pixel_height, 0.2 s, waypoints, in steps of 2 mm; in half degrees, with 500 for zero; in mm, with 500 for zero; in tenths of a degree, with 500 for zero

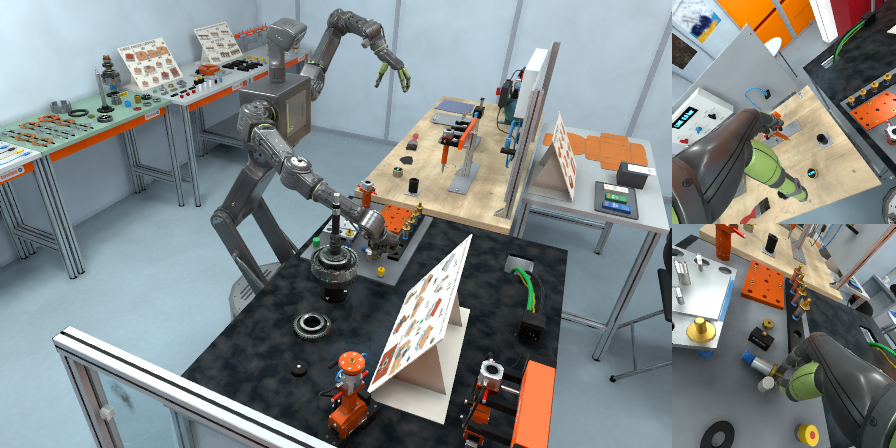R 168 950 1302, -12 99 10, 72 1 70, 0, tips 16 38 124, 16 57 125, 7 44 67, -10 40 59, -21 39 54. L 231 553 1874, 0 100 0, -92 0 40, 96, tips 15 12 123, 21 -106 124, 4 -106 125, -13 -107 122, -28 -104 102. Base. Camera 1834, 2 54 84, 100 -3 0

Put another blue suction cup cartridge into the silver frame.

R377252444495500496500t501512496i502487495m500500497r500501498l500501498 L390086641
